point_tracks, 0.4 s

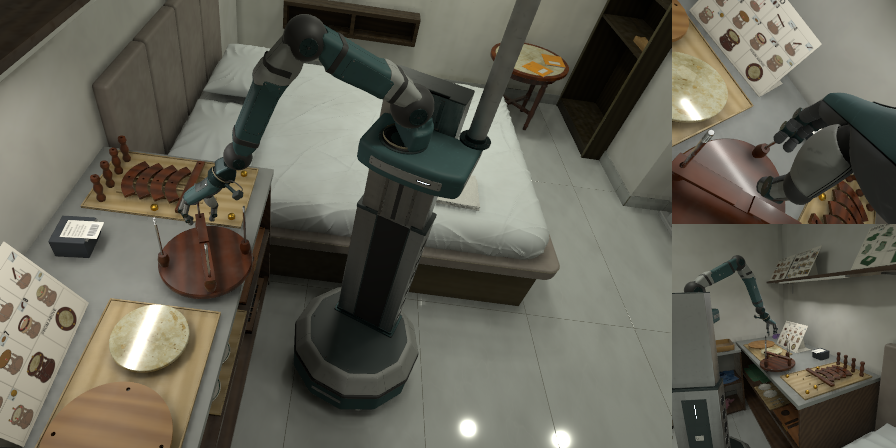R -387 -16 1353, -11 69 71, -97 8 -22, 42, tips 15 18 124, 24 75 126, 7 75 126. Base. Camera 2048, 11 -70 -71
0: (195.7, 186.0, 1.268)
1: (211.2, 216.5, 1.360)
2: (188.7, 218.1, 1.346)
3: (0.015, 0.018, 0.124)
4: (0.024, 0.075, 0.126)
5: (0.007, 0.075, 0.126)
base: (0.000, 0.000, 0.000)

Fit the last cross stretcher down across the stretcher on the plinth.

0: (196.7, 194.8, 1.290)
1: (212.0, 224.3, 1.383)
2: (189.8, 226.0, 1.369)
4: (0.024, 0.076, 0.126)
